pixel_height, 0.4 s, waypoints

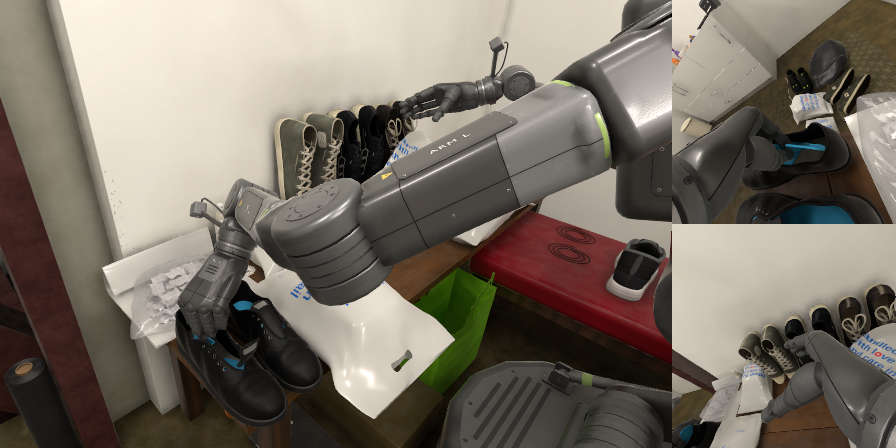R 208 227 969, -78 45 -44, -49 0 87, 96, tips 15 -12 123, 21 106 124, 4 106 125, -13 107 122, -28 104 102. L -188 489 494, 0 100 -8, 48 7 87, 0, tips 15 -40 125, 20 -51 126, 7 -45 63, -10 -43 56, -22 -42 51. Camera 558, 2 49 87, 100 -5 0

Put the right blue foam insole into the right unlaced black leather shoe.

R419110331500500500500 L207332068507507487501t501483494i500516494m500500500r500500500l501501501
